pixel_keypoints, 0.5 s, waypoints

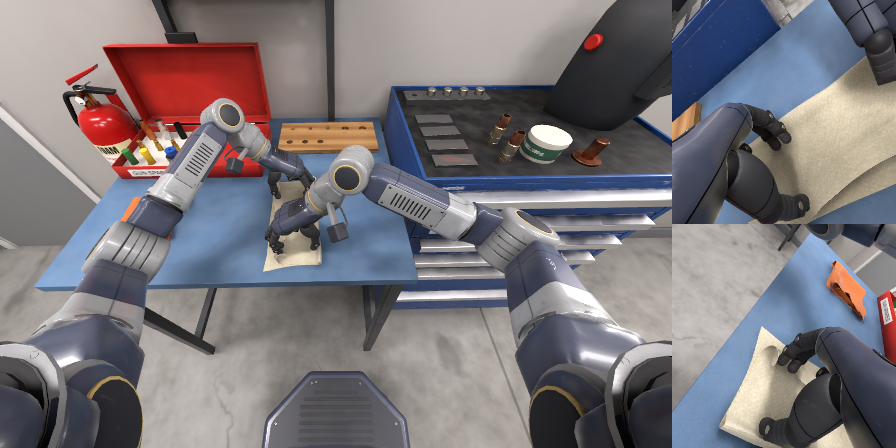R -90 51 561, -2 61 79, -100 3 -4, 60, tips 15 8 124, 24 84 125, 6 83 125, -10 40 66, -21 39 60. L -116 -80 663, 0 61 79, -100 7 -5, 58, tips 15 -8 124, 23 -81 125, 7 -81 125, -10 -40 66, -22 -39 60. Base. Head 0 52. Camera 1339, 0 -61 -79

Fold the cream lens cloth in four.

R450482502477532502436534501t501492500i500505500m500509500r500499500l500500500 L446400502436456501472453503t500507500i500493500m499489500r499500500l500500500 B500500500
